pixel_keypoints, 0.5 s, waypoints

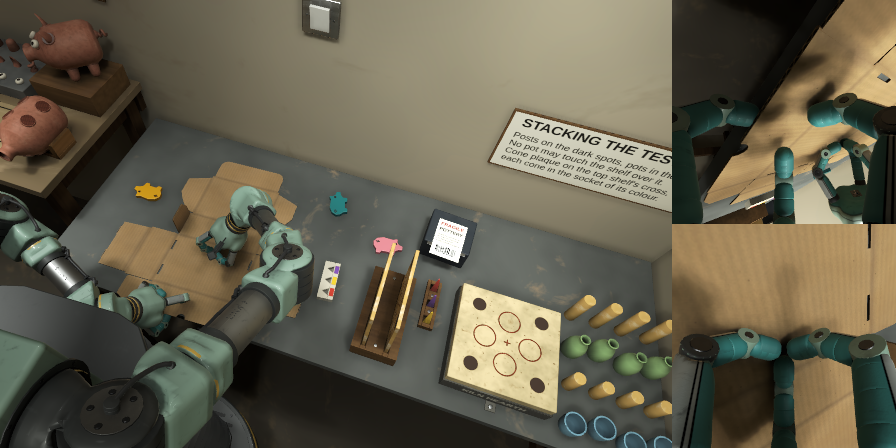R -320 76 1155, -54 50 67, -51 -84 21, 7, tips 0 -12 133, 10 6 133, -10 6 133. L -402 194 1077, 21 7 97, -71 -67 21, 44, tips 0 30 133, 27 -15 133, -26 -15 133. Base. Camera 1034, 6 -54 -84

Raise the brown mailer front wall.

R396514510383557508375537510t500490508i500500499m488506508 L307606477328588479344613482t500501500i498500499m500499500 B500500500
